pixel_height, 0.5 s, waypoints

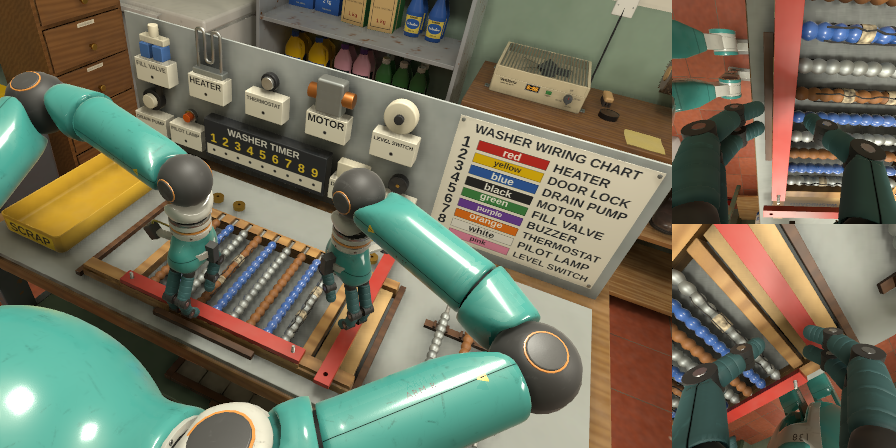R 75 616 529, 1 100 0, 53 0 -85, 39, tips 0 -28 145, 12 27 146, -12 27 146. L -161 628 541, 1 100 0, 41 0 91, 40, tips 0 29 146, 12 -28 146, -12 -28 146. Base. Camera 710, 7 64 77, 99 -11 0

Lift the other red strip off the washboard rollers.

R297332088501602500501t500500500i500499500m500499500 L198294082500500500499t500500500i500500500m500500500
